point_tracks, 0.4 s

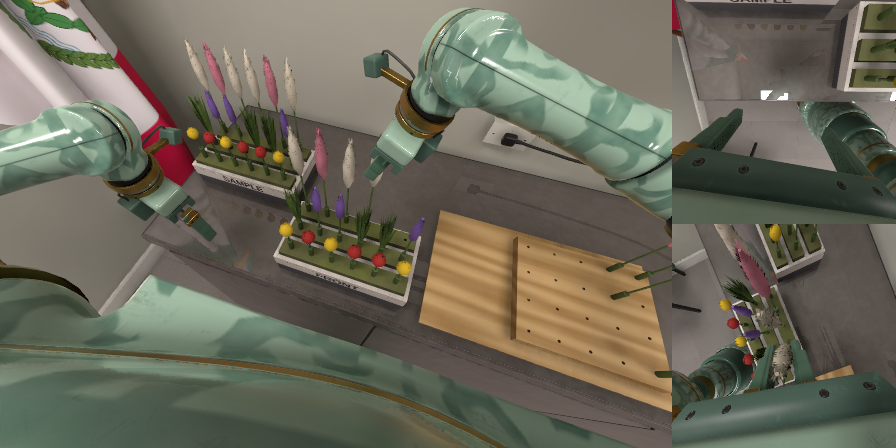R 68 -97 454, -30 32 90, 50 -75 43, 21. L -284 -9 508, 3 45 89, 85 46 -27, 110. Base. Camera 637, 0 -50 -86
0: (415.3, 117.9, 0.346)
1: (369.9, 173.9, 0.445)
2: (380.5, 157.8, 0.463)
10: (142.5, 180.5, 0.401)
11: (209.9, 234.2, 0.491)
12: (162.1, 202.9, 0.526)
base: (0.000, 0.000, 0.000)

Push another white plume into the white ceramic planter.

0: (413.4, 124.5, 0.355)
1: (369.9, 177.0, 0.455)
2: (379.0, 163.0, 0.471)
10: (142.5, 180.6, 0.401)
11: (209.9, 234.3, 0.491)
12: (162.1, 202.9, 0.525)
